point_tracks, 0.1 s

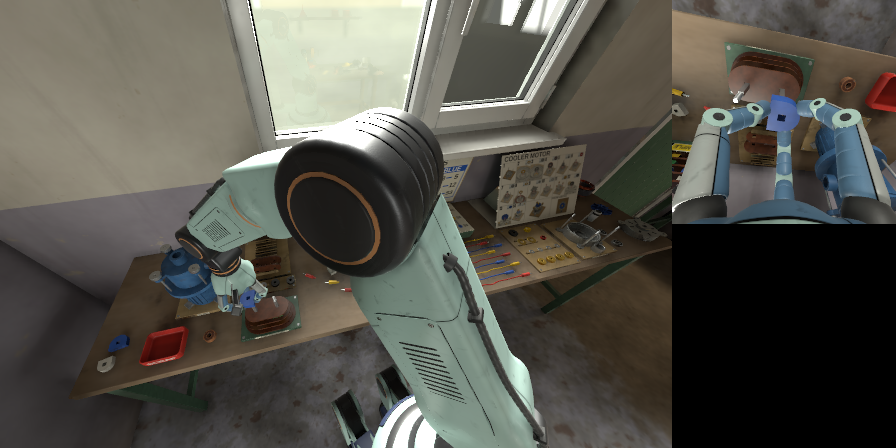R -234 193 588, 0 69 72, -99 -9 8, 32, tips 0 -25 146, 21 12 146, -20 12 146. Base. Head -26 46. Camera 1428, 0 -70 -72
0: (230.7, 271.9, 0.501)
1: (255.5, 297.6, 0.586)
2: (236.3, 295.4, 0.590)
3: (0.000, -0.025, 0.146)
4: (0.021, 0.012, 0.146)
5: (-0.020, 0.012, 0.146)
base: (0.000, 0.000, 0.000)
head: (-0.451, 0.800)

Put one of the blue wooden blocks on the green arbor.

0: (231.6, 272.2, 0.506)
1: (253.3, 297.5, 0.590)
2: (239.5, 296.2, 0.593)
3: (0.000, -0.010, 0.140)
4: (0.004, 0.001, 0.137)
5: (-0.002, 0.002, 0.137)
